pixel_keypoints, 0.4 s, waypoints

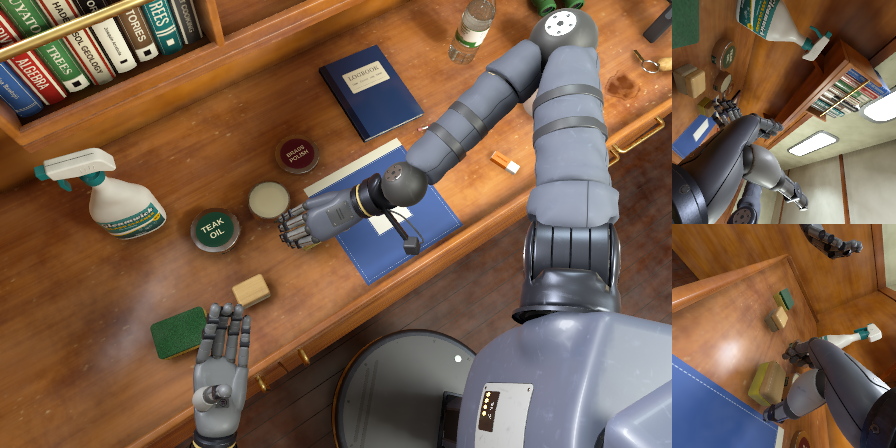R -45 9 872, -39 7 92, -82 43 -38, 82, tips 15 0 125, 21 96 126, 4 97 125, -12 98 122, -28 98 105. L -148 162 592, 36 -71 -61, 23 70 -67, 96, tips 15 12 123, 21 -106 124, 3 -106 125, -12 -107 122, -28 -105 102. Camera 868, 6 -34 -94

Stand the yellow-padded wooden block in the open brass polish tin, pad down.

R500502512498491512452526510t500497499i500502499m500501500r500500500l500499501 L368751500t500501500i500500500m500500500r500500500l500500500
